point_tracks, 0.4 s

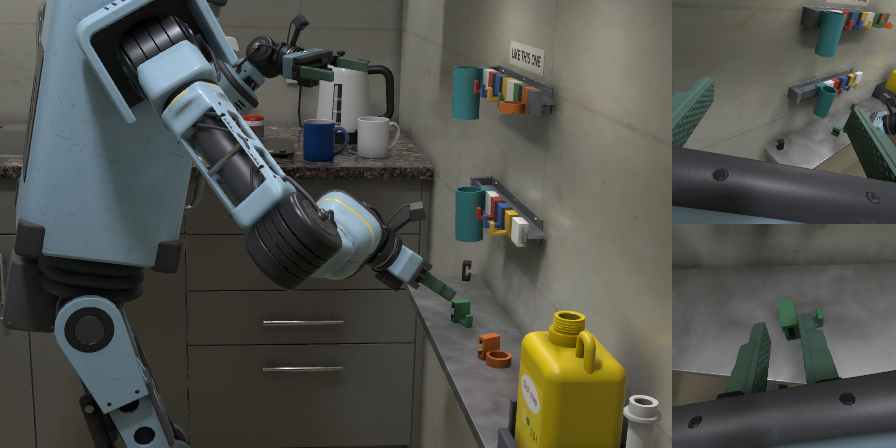R 177 109 1619, 76 50 42, 34 24 -91, 25. L 19 -310 1975, 81 23 -55, -59 28 -76, 110. Base. Camera 572, 2 -97 -25
0: (388.7, 253.0, 1.569)
1: (435.9, 284.4, 1.639)
2: (447.8, 292.6, 1.598)
10: (298.1, 61.7, 2.041)
11: (325.4, 75.3, 1.926)
12: (362.9, 65.0, 2.025)
base: (0.000, 0.000, 0.000)

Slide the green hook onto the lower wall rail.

0: (390.4, 255.8, 1.570)
1: (437.5, 287.1, 1.641)
2: (449.4, 295.4, 1.600)
10: (298.1, 61.8, 2.041)
11: (325.4, 75.3, 1.926)
12: (362.9, 65.1, 2.025)
